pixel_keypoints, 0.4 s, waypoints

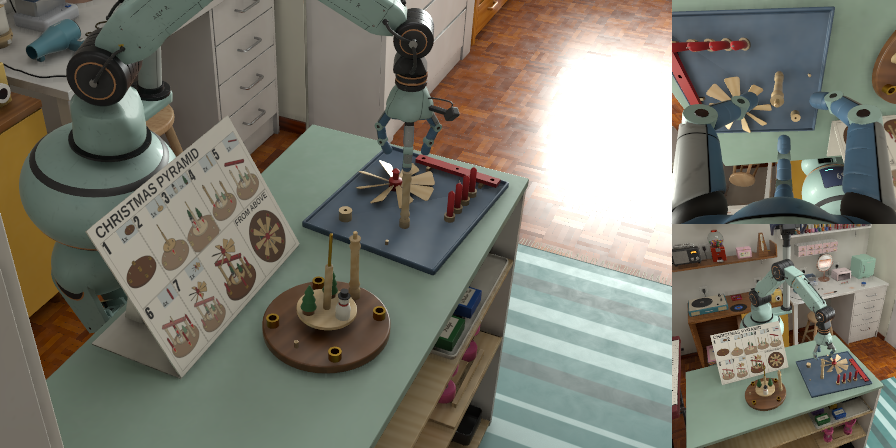R 139 -138 1762, -1 81 58, -89 26 -37, 67, tips 0 -41 147, 36 21 146, -36 21 146. Base. Camera 1114, 0 -81 -59

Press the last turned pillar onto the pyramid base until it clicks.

R573315506591387507550403506t500500500i501500500m499500499
